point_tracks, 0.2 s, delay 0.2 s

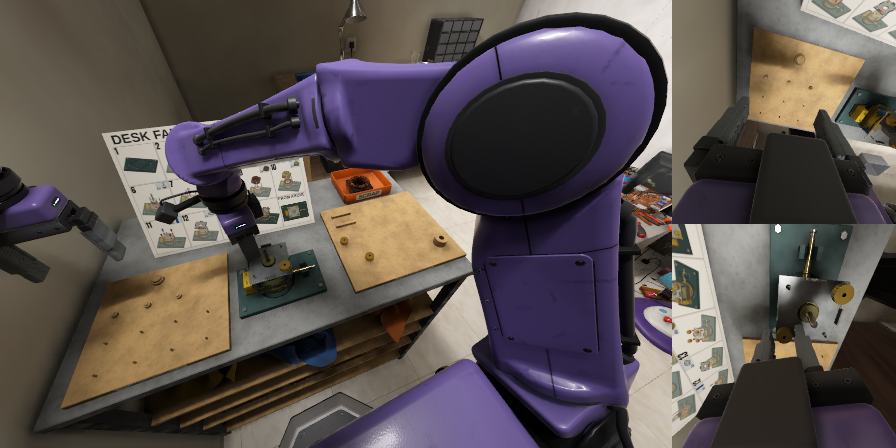R -179 49 461, 0 70 72, 57 59 -57, 31. L -415 59 361, 0 70 72, 92 -28 27, 94. Base. Head -23 46. Camera 478, 0 -70 -72
0: (228.1, 202.5, 0.375)
1: (243.9, 239.2, 0.476)
2: (252.5, 255.3, 0.446)
10: (-3.8, 202.9, 0.274)
11: (119.1, 248.6, 0.376)
12: (31.6, 271.6, 0.345)
base: (0.000, 0.000, 0.000)
head: (-0.401, 0.801)

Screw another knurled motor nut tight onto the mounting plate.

0: (224.1, 192.5, 0.360)
1: (240.4, 233.1, 0.460)
2: (251.0, 248.2, 0.433)
10: (-3.7, 202.9, 0.274)
11: (119.1, 248.5, 0.376)
12: (31.7, 271.6, 0.345)
